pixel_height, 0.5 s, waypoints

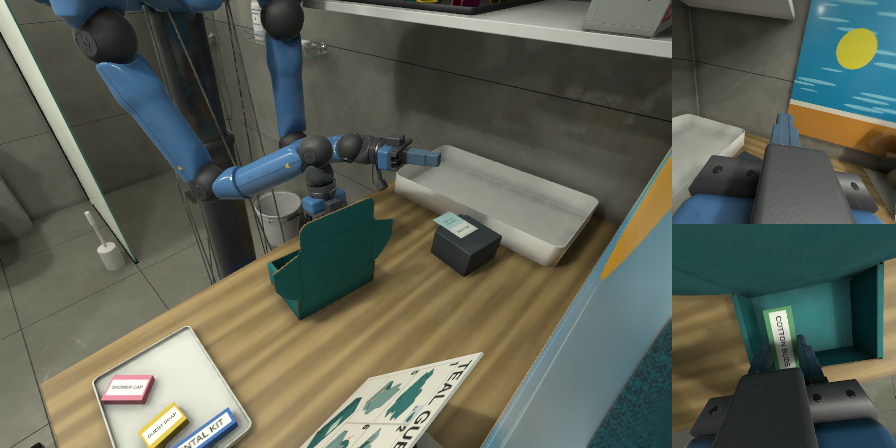R -13 561 649, 14 97 -22, -82 0 -57, 36. L 224 375 715, 83 -13 -54, -54 0 -84, 0. Base. Camera 668, 0 62 79, 100 0 0

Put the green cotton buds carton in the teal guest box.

R337236107500500499498 L433158292500500500504 B500500500
